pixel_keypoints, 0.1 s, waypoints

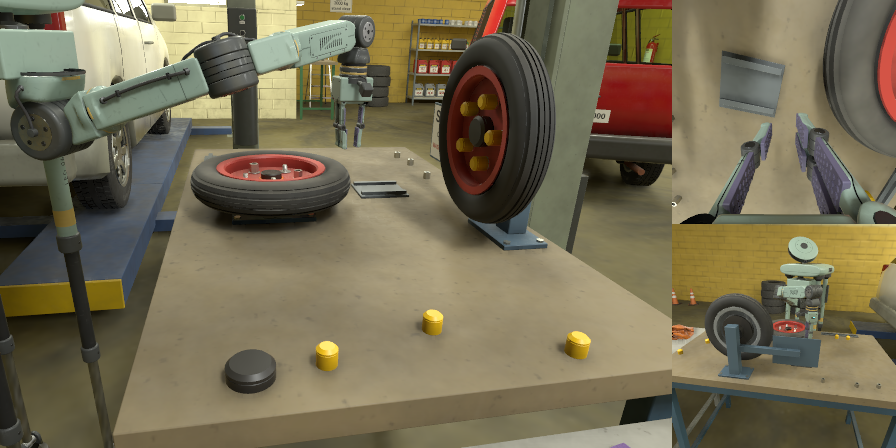R 33 -205 1198, -5 93 36, -92 10 -39, 30. Base. Camera 357, 3 -93 -35

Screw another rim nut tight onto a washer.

R515313509522388508504389509 B500500500
